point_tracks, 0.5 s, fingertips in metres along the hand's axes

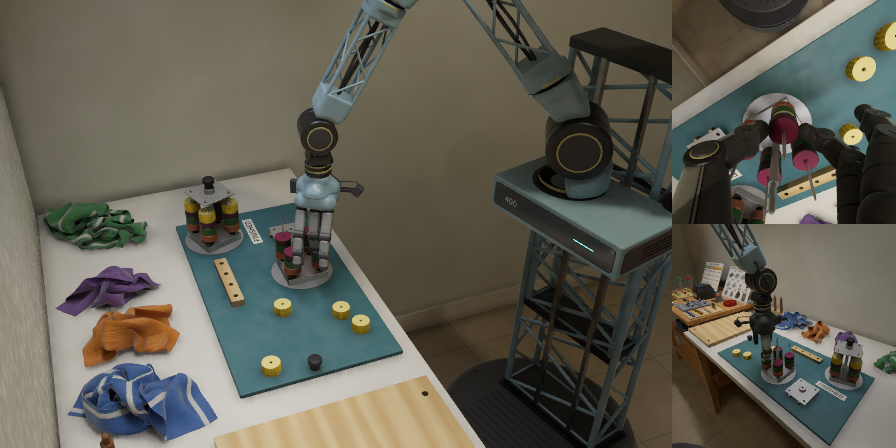R -38 34 1741, 1 85 53, -20 52 -83, 35, tips 0 -31 176, 30 94 176, 0 28 178, -30 96 176. Camera 1104, 0 -84 -55
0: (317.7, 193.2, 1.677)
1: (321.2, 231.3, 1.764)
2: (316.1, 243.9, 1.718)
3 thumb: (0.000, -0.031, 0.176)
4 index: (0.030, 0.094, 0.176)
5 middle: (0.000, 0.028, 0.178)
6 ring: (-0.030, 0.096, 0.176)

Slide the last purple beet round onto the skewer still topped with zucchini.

0: (317.8, 197.1, 1.682)
1: (321.6, 233.7, 1.773)
2: (315.5, 248.7, 1.719)
3 thumb: (0.000, -0.038, 0.176)
4 index: (0.030, 0.099, 0.174)
5 middle: (0.000, 0.034, 0.178)
6 ring: (-0.030, 0.101, 0.174)
